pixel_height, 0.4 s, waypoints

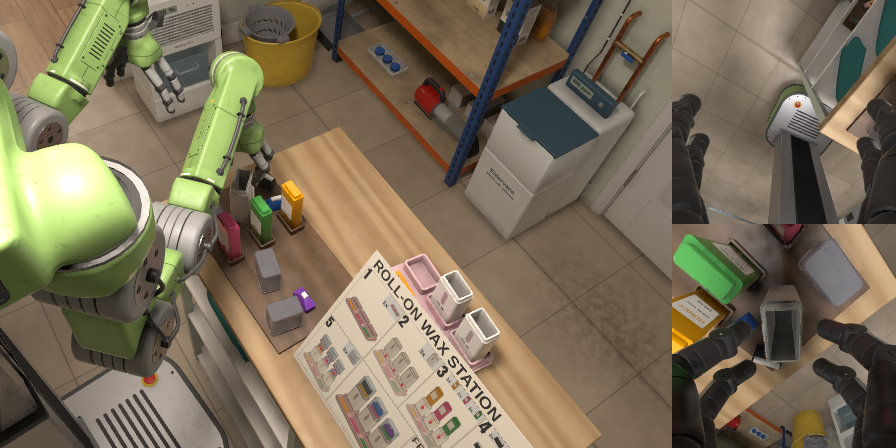R -95 989 802, 0 100 0, -99 0 15, 51, tips 18 -33 147, 18 34 146, -18 33 146, -18 -33 146. L -306 939 964, 0 100 0, 90 0 -43, 126, tips 18 74 147, 18 -74 147, -18 -74 147, -18 74 147. Base. Camera 1133, 8 82 57, 100 -10 0

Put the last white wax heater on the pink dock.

R241183104500499500501t500500500i500500500m500500500r500500500 L144088195 B500500500
